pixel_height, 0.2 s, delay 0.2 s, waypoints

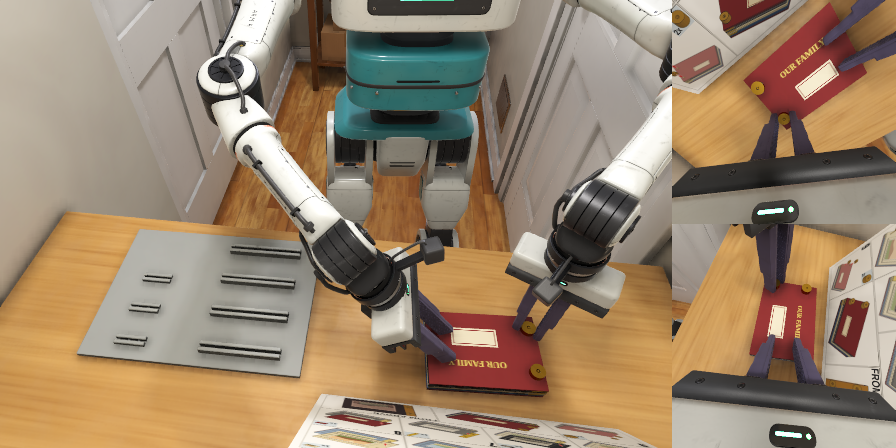R 151 643 316, 58 81 -4, -7 0 -100, 34. L 288 645 342, 0 100 0, -83 0 56, 21. Base. Camera 686, -1 76 65, 100 2 0

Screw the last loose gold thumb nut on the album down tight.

R443341041500500500527 L529325041500500500539 B500500500
